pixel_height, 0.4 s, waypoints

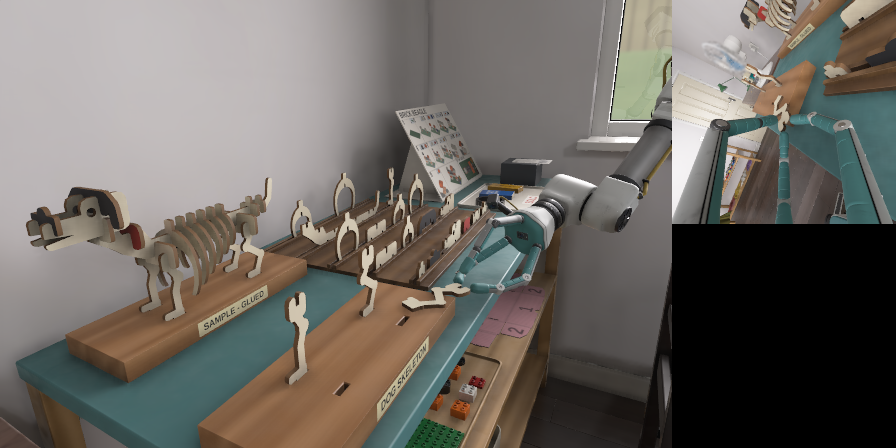R 194 299 653, -78 27 -56, 22 96 16, 22, tips 0 -18 199, 15 8 200, -15 9 200. Base. Camera 342, -1 29 96, 100 5 0

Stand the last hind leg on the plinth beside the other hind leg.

R454291029501501499501t500500500i500500500m499500501 B500500500
